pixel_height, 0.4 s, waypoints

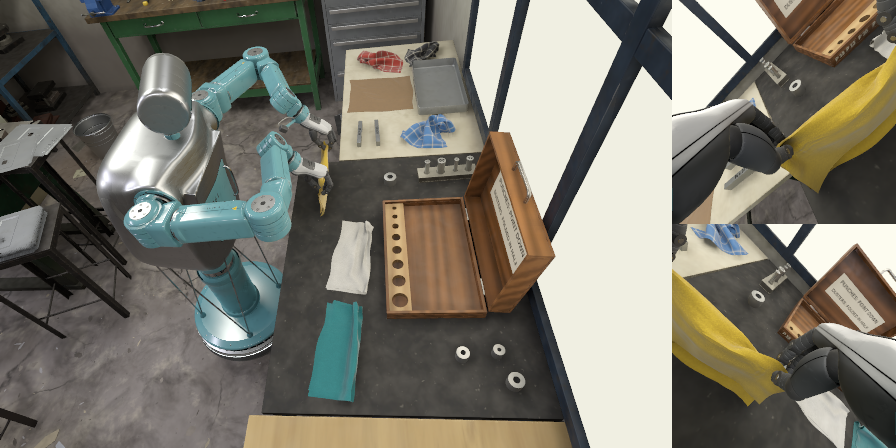R -163 888 881, 0 100 0, 100 0 -5, 0, tips 19 47 120, 25 61 126, 4 60 125. L -152 889 1084, 0 100 0, -100 0 6, 0, tips 16 -51 119, 17 -62 125, 4 -56 122. Base. Camera 1005, -9 77 63, 99 12 0

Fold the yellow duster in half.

R329192098t501525485i495475489m500487494 L332151098500500500500t503477486i503524489m501506497 B500500500
